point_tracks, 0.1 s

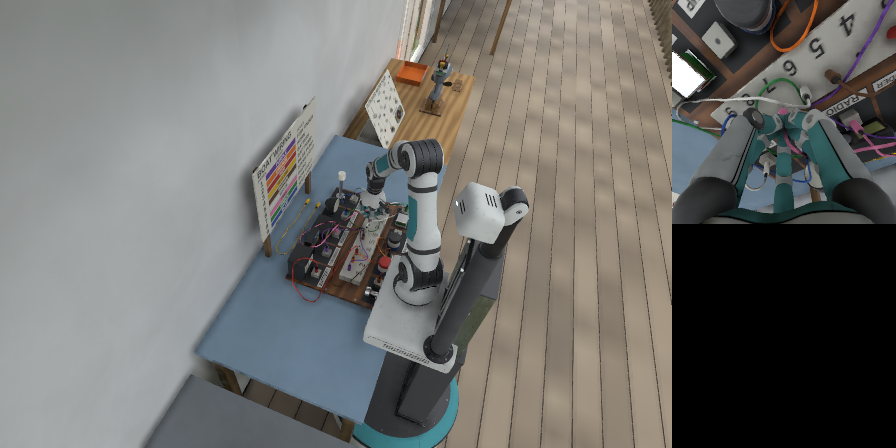R 144 -36 1747, -4 65 76, -93 -30 21, 1, tips 0 -8 144, 8 -3 145, 5 7 145, -5 7 145, -9 -3 145. Base. Camera 2196, 4 -65 -76
0: (372.5, 194.2, 1.656)
1: (371.7, 215.1, 1.744)
2: (367.0, 213.6, 1.749)
3: (0.000, -0.008, 0.144)
4: (0.008, -0.003, 0.145)
5: (0.005, 0.007, 0.145)
6: (-0.005, 0.007, 0.145)
7: (-0.009, -0.003, 0.145)
base: (0.000, 0.000, 0.000)

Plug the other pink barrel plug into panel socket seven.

0: (372.3, 194.9, 1.660)
1: (375.5, 217.0, 1.744)
2: (362.9, 213.0, 1.756)
3: (0.000, 0.018, 0.122)
4: (-0.029, 0.009, 0.107)
5: (-0.018, -0.024, 0.107)
6: (0.018, -0.024, 0.107)
7: (0.027, 0.009, 0.107)
